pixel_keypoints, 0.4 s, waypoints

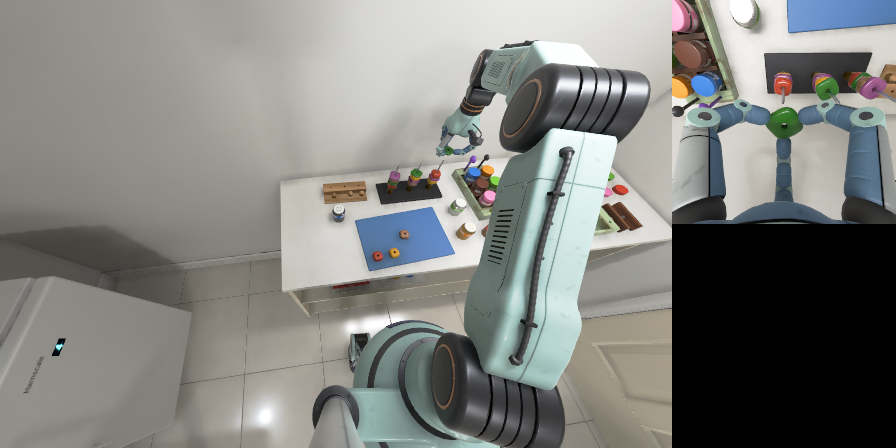R 371 -243 750, 0 49 87, -92 -34 19, 35, tips 0 -25 132, 22 13 132, -22 12 132. Base. Camera 731, 0 -49 -87

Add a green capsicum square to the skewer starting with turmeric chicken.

R622363552611408547600403543t500502499i498499499m502499499
